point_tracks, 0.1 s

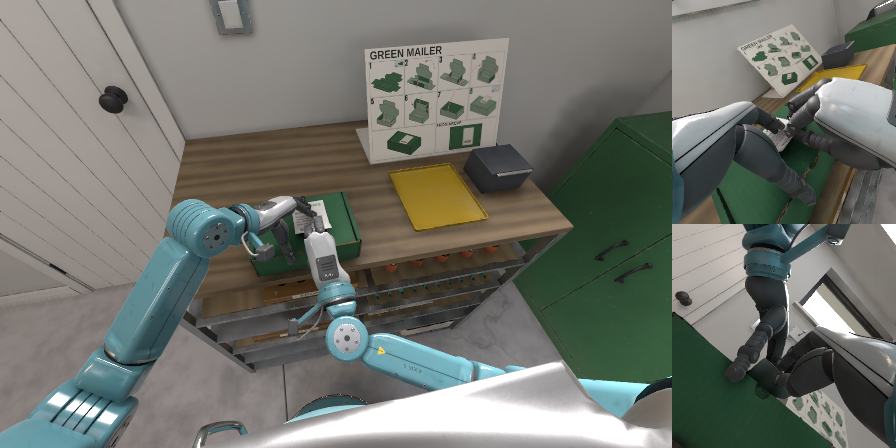R -48 12 555, -20 -44 88, -12 -88 -47, 0, tips 16 41 123, 21 50 125, 4 50 125. L -74 22 571, 36 53 77, -33 84 -43, 96, tips 15 11 123, 21 -102 125, 5 -105 125. Base. Camera 546, 0 -61 -79
0: (320.3, 261.7, 0.450)
1: (312.3, 233.0, 0.560)
2: (310.8, 224.6, 0.550)
3: (0.016, 0.041, 0.123)
4: (0.021, 0.050, 0.125)
5: (0.004, 0.050, 0.125)
10: (269.2, 199.8, 0.479)
11: (289.1, 258.1, 0.546)
12: (310.3, 211.1, 0.596)
13: (0.015, 0.011, 0.123)
14: (0.021, -0.102, 0.125)
15: (0.005, -0.105, 0.125)
base: (0.000, 0.000, 0.000)

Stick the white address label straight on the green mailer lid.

0: (320.2, 261.5, 0.449)
1: (312.3, 232.8, 0.559)
2: (310.8, 224.4, 0.550)
3: (0.019, 0.068, 0.109)
4: (0.018, 0.027, 0.113)
5: (0.005, 0.039, 0.118)
10: (269.9, 202.2, 0.483)
11: (289.7, 259.7, 0.551)
12: (310.3, 212.8, 0.601)
13: (0.016, 0.010, 0.123)
14: (0.021, -0.104, 0.125)
